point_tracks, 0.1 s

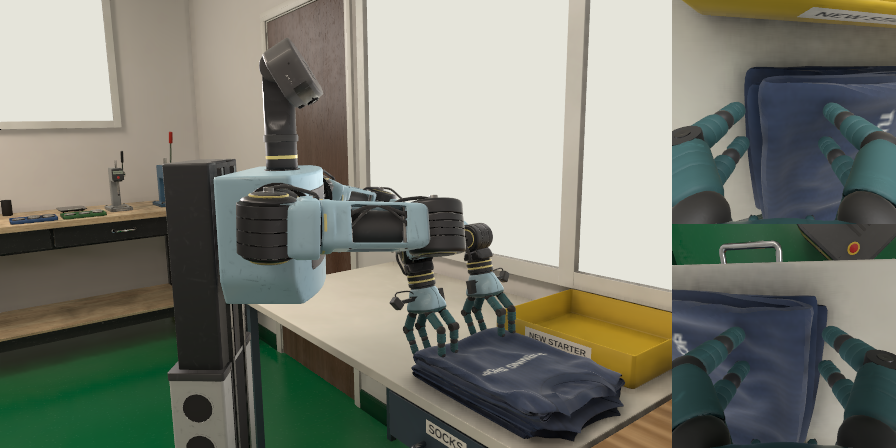R 214 270 1151, 17 98 -6, -52 14 84, 69, tips 19 -43 131, 19 42 131, -19 42 131, -19 -43 131. L 370 249 1251, 17 98 -6, 53 -14 -84, 69, tips 19 43 131, 19 -43 131, -19 -43 131, -19 43 131. Base. Camera 532, -3 -99 -16
0: (422.7, 292.0, 1.158)
1: (447.0, 347.5, 1.114)
2: (419.5, 345.2, 1.189)
3: (0.019, -0.043, 0.131)
4: (0.019, 0.042, 0.131)
5: (-0.019, 0.042, 0.131)
6: (-0.019, -0.043, 0.131)
10: (481.1, 277.6, 1.258)
11: (505.5, 328.0, 1.213)
12: (476.4, 327.1, 1.288)
13: (0.019, 0.043, 0.131)
14: (0.019, -0.043, 0.131)
15: (-0.019, -0.043, 0.131)
16: (-0.019, 0.043, 0.131)
base: (0.000, 0.000, 0.000)

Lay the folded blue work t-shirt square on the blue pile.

0: (421.2, 292.0, 1.162)
1: (445.4, 347.3, 1.118)
2: (417.9, 345.0, 1.193)
4: (0.019, 0.043, 0.131)
5: (-0.019, 0.043, 0.131)
6: (-0.019, -0.042, 0.131)
10: (479.4, 277.4, 1.263)
11: (503.7, 327.5, 1.219)
12: (474.8, 326.7, 1.293)
16: (-0.019, 0.042, 0.131)
